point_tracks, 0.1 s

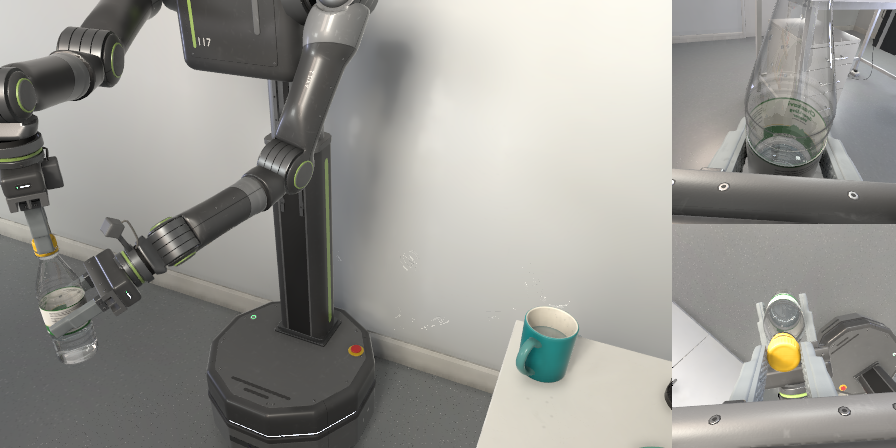R -419 20 803, 1 86 50, -46 -44 77, 30. L -432 142 864, -78 55 -30, -56 -42 71, 56. Camera 673, -1 -86 -51
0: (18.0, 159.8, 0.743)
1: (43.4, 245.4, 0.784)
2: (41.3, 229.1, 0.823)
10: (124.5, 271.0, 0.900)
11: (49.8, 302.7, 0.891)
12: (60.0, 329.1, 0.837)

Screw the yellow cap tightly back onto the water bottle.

0: (18.3, 160.7, 0.743)
1: (39.5, 241.4, 0.795)
2: (45.6, 233.9, 0.813)
10: (124.4, 270.5, 0.899)
11: (50.0, 303.1, 0.889)
12: (59.5, 327.6, 0.838)
